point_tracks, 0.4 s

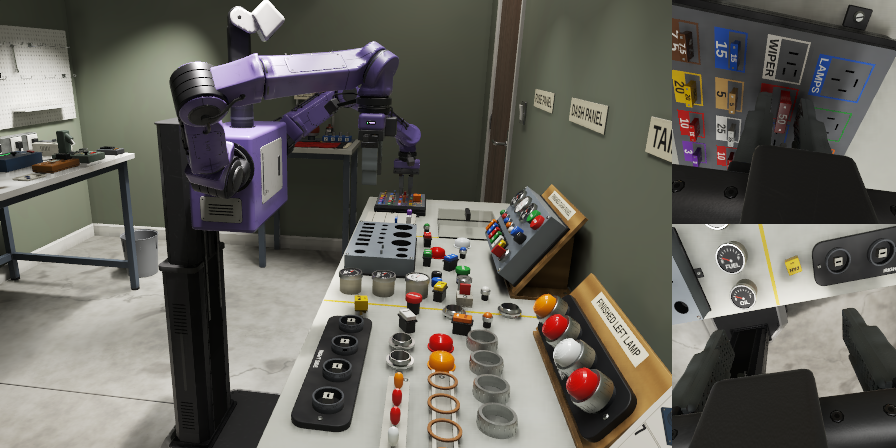R 73 -102 1093, -1 96 29, -17 28 -94, 94. L 263 -122 2034, -1 96 29, 99 6 -15, 22. Base. Camera 520, 1 -96 -29
0: (372.8, 112.8, 1.059)
1: (373.7, 167.5, 1.147)
2: (367.9, 178.4, 1.039)
10: (406.1, 159.5, 2.000)
11: (410.0, 191.1, 2.031)
12: (398.9, 190.6, 2.037)
base: (0.000, 0.000, 0.000)

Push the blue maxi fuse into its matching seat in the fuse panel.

0: (372.6, 113.1, 1.058)
1: (373.5, 167.8, 1.147)
2: (367.8, 178.7, 1.039)
10: (406.1, 155.8, 1.994)
11: (410.0, 187.7, 2.026)
12: (398.9, 187.1, 2.032)
